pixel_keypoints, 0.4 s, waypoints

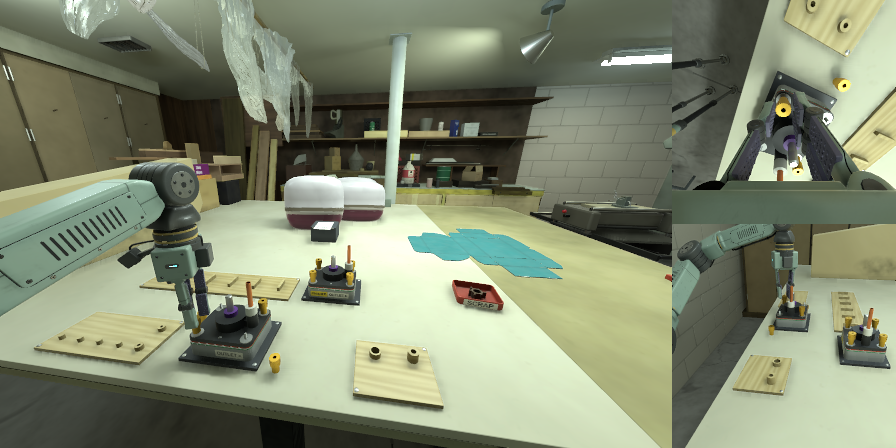R -273 171 429, 0 96 28, -28 -27 92, 23. Base. Camera 378, 0 -96 -28

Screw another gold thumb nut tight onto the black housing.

R346546500363636528353627473 B500500500
